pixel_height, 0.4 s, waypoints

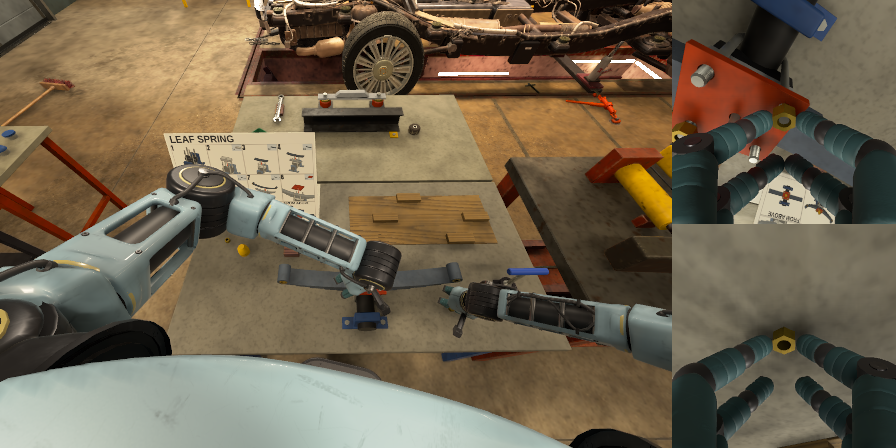R 352 757 209, 14 96 26, -88 0 47, 16, tips 18 -16 131, 19 17 131, -19 17 131, -19 -16 131. L 43 613 225, -13 96 24, -87 1 -50, 15, tips 18 16 130, 19 -15 131, -19 -7 128, -19 8 129. Base. Head 12 57. Camera 774, 0 84 54, 100 0 0

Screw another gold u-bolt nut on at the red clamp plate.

R454301017500500500484t500505499i500493498m500494498r500507498 L347270190500479483508t500503500i500496500m500489502r500509502 B500500500 E499500
